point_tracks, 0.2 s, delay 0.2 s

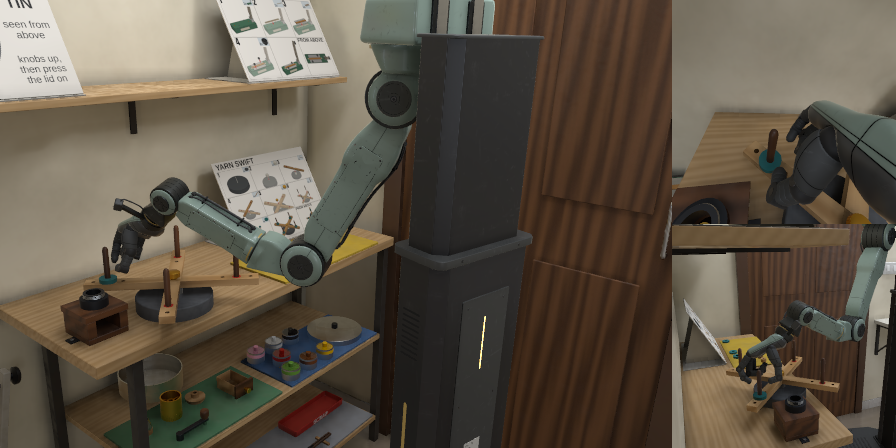R -538 106 1517, -40 91 9, -45 -28 85, 31, tips 21 22 130, 22 91 132, 8 52 89, -14 49 79. Base. Camera 1504, 2 -95 -30
0: (133.5, 221.6, 1.506)
1: (116.7, 269.9, 1.495)
2: (113.6, 262.8, 1.538)
3: (0.021, 0.022, 0.130)
4: (0.022, 0.091, 0.132)
5: (0.008, 0.052, 0.089)
6: (-0.014, 0.049, 0.079)
base: (0.000, 0.000, 0.000)

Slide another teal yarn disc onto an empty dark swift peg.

0: (156.2, 204.6, 1.524)
1: (139.4, 251.9, 1.516)
2: (136.8, 245.3, 1.560)
5: (0.008, 0.053, 0.089)
6: (-0.014, 0.049, 0.080)
